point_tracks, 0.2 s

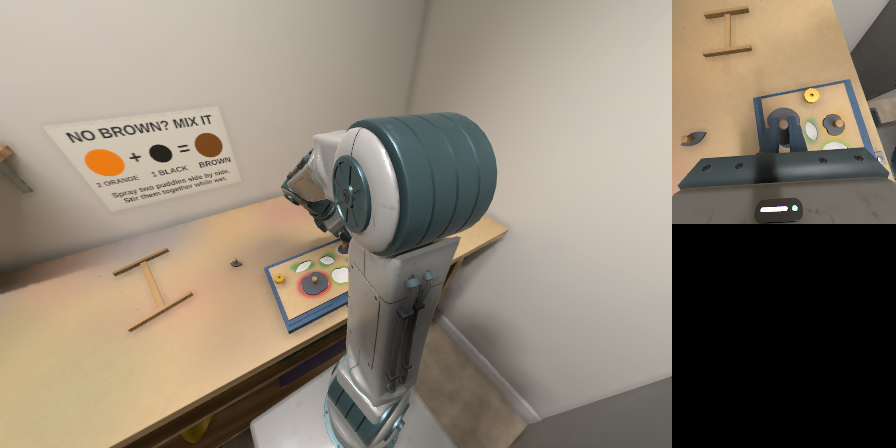R 38 25 657, 52 49 70, 38 60 -70, 12. Base. Head -31 40. Camera 533, 0 -76 -65
0: (325.6, 209.9, 0.573)
1: (345.7, 228.1, 0.669)
2: (350.4, 235.0, 0.646)
base: (0.000, 0.000, 0.000)
head: (-0.548, 0.707)

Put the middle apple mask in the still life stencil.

0: (319.2, 220.9, 0.533)
1: (343.1, 241.0, 0.622)
2: (345.8, 246.0, 0.607)
